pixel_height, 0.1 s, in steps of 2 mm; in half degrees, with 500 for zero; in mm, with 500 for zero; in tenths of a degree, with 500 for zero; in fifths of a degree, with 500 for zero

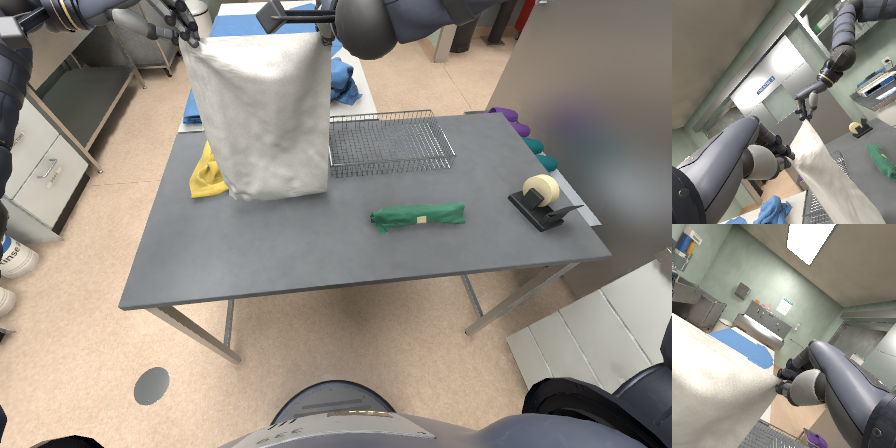R -19 204 543, -16 79 60, -9 -61 78, 0, tips 13 42 124, 22 51 126, 2 48 125, -13 47 121, -28 49 109. L -241 202 517, 67 71 20, -68 70 -20, 0, tips 12 -45 124, 22 -49 125, 3 -52 126, -13 -47 122, -27 -49 110. Base. Head -6 54. Camera 1440, 0 81 58, 100 0 0

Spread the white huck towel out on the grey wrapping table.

R324034618t506531484i497480490m503491495r500501500l500501500 L188039619500500500501t507470484i496518492m502511495r500499500l500500500 B500500500 E499500
